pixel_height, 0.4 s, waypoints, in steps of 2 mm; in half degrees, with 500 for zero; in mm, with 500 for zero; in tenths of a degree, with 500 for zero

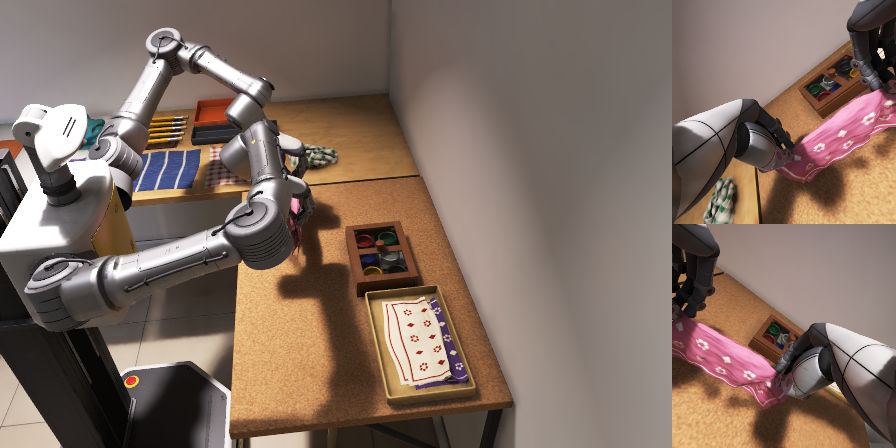R -134 855 1103, 2 100 1, 99 -2 10, 0, tips 18 46 132, 25 61 134, 6 62 134, -11 59 131. L -153 855 1275, 2 100 1, -100 2 -9, 0, tips 18 -47 133, 25 -60 135, 6 -58 134, -11 -54 131. Base. Camera 1805, -2 63 78, 100 4 0

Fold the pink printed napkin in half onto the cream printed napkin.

R300230476499500500500t500503499i500498499m500499500r500500500 L296190477500500500500t500494498i499506498m500501499r500500500 B500500500
